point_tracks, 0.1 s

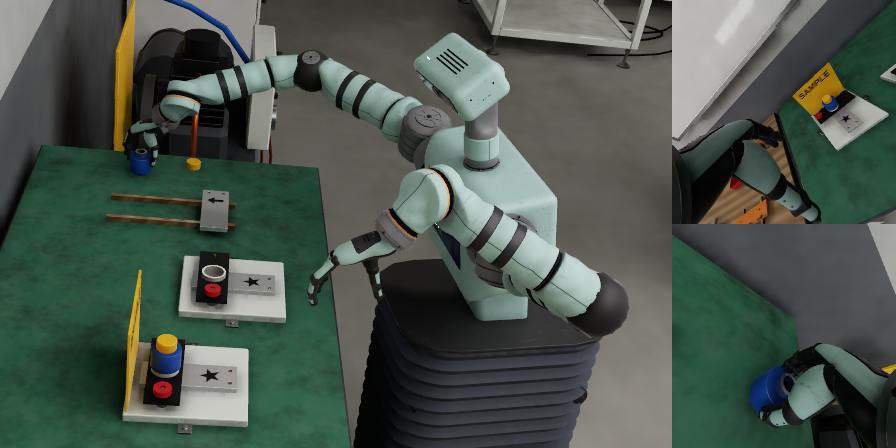R -445 -150 2307, -13 85 50, -89 -32 33, 46, tips 13 10 105, 18 69 106, 4 68 106. L 15 103 1483, -13 86 50, 96 -1 27, 81, tips 13 10 103, 18 -89 104, 3 -90 105. Base. Camera 1121, 13 -86 -50
0: (141.8, 109.5, 2.247)
1: (152.2, 161.7, 2.297)
2: (128.4, 153.0, 2.318)
3: (0.013, 0.010, 0.105)
4: (0.018, 0.069, 0.106)
5: (0.004, 0.068, 0.106)
10: (356.8, 223.5, 1.423)
11: (377.7, 292.4, 1.497)
12: (311.9, 294.2, 1.470)
13: (0.013, 0.010, 0.103)
14: (0.018, -0.089, 0.104)
15: (0.003, -0.090, 0.105)
base: (0.000, 0.000, 0.000)

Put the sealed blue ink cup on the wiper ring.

0: (141.8, 109.5, 2.247)
1: (149.6, 160.7, 2.299)
2: (131.1, 153.9, 2.316)
3: (0.013, 0.017, 0.104)
4: (0.018, 0.067, 0.105)
5: (0.004, 0.069, 0.105)
10: (356.6, 223.4, 1.423)
11: (377.6, 292.3, 1.497)
12: (311.8, 294.1, 1.470)
